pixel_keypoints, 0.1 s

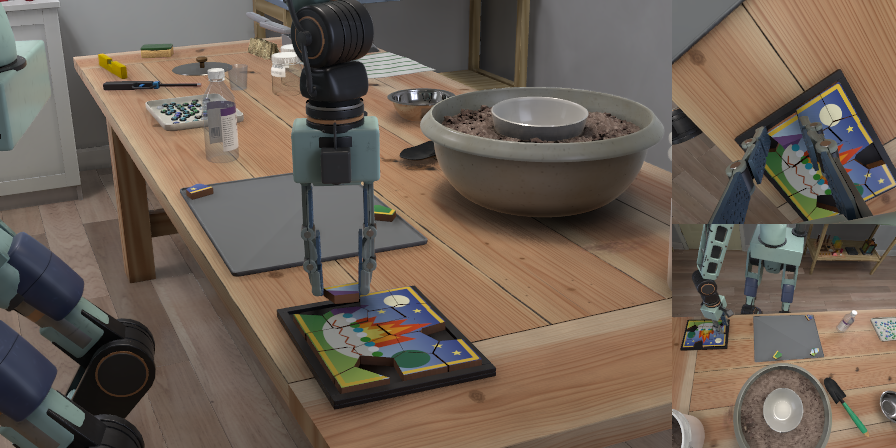R 5 59 1104, 3 93 36, 100 -3 -2, 41. Base. Camera 510, -3 -93 -37

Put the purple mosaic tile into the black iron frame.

R500431502481577502525576502
